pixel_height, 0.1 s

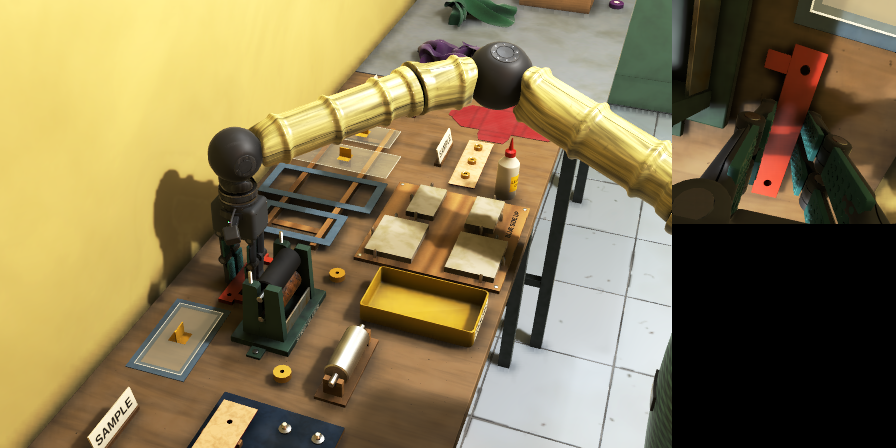R -159 912 1155, 0 100 -1, -93 0 37, 25. Camera 931, 0 58 82, 100 0 0

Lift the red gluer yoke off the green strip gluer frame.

R243269019500500500516
